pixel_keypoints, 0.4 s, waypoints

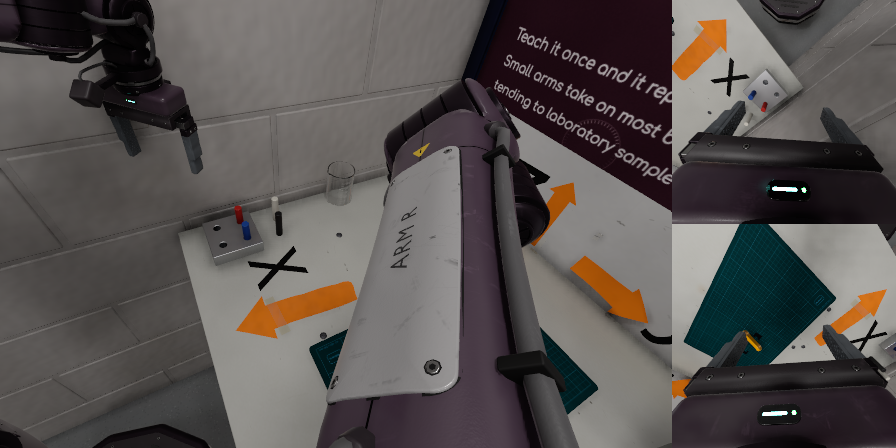R 117 127 429, -9 69 72, -95 -27 14, 110. L -288 -114 545, -9 69 72, -95 -27 14, 110. Camera 1378, 9 -69 -72

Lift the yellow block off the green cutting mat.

R591629687611708655527666649 L325380642
